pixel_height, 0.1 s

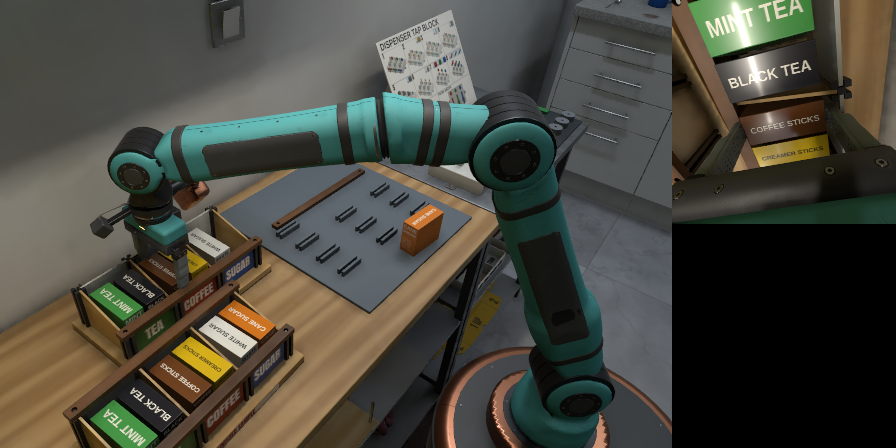R -274 684 726, 0 100 0, -80 0 60, 94. Camera 780, 3 62 79, 100 -5 0

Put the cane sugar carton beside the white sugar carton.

R162264103500500500512
